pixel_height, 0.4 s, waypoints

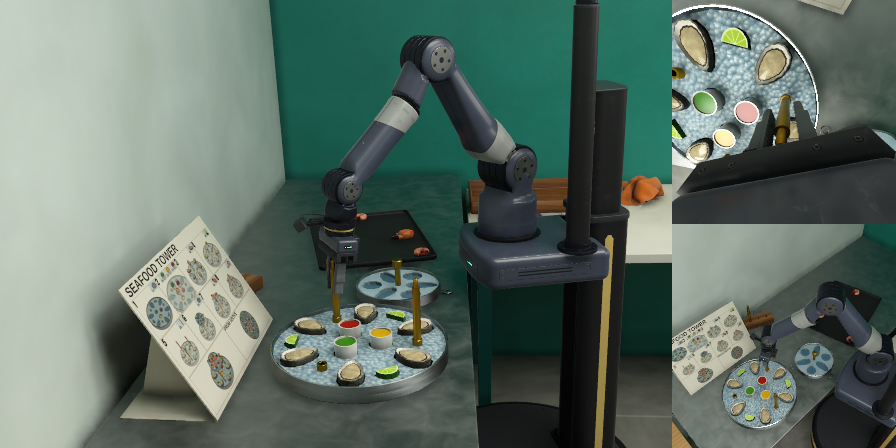R -46 645 1503, -14 99 -6, -38 0 93, 30. Base. Camera 761, -2 32 95, 100 7 0

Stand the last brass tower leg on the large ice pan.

R333281126500500500503 B500500500
